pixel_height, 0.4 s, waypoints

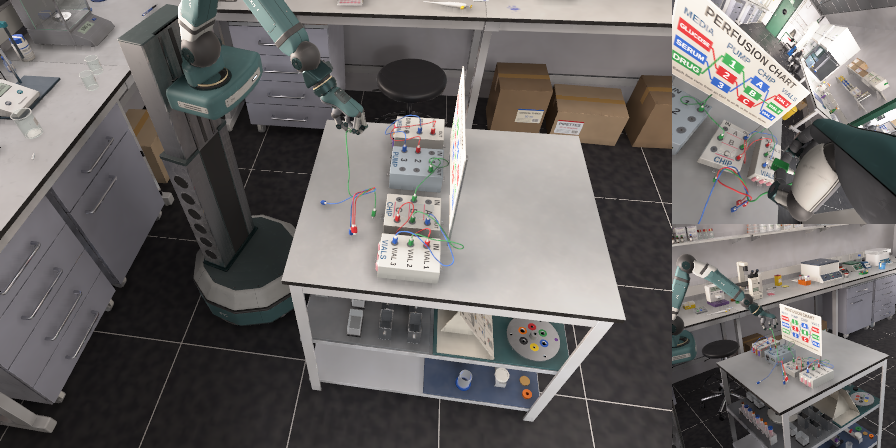R 2 832 1033, 2 100 -8, 86 -5 -51, 1, tips 18 34 107, 19 56 108, 6 45 63. Base. Camera 1173, -4 76 65, 100 5 0

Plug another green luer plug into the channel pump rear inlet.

R339141227511500494499t500517489i503484489m500500500 B500500500
